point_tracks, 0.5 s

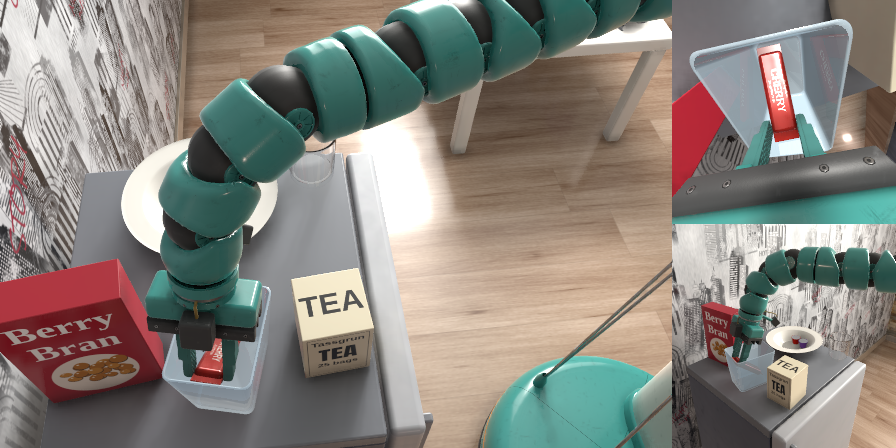R -143 161 704, -8 79 61, 99 11 0, 34. Camera 1625, 0 -58 -81
0: (203.5, 288.1, 0.631)
1: (185.1, 362.3, 0.704)
2: (232.1, 367.3, 0.704)

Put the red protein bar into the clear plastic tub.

0: (205.1, 291.4, 0.635)
1: (180.5, 363.9, 0.708)
2: (239.4, 370.3, 0.708)
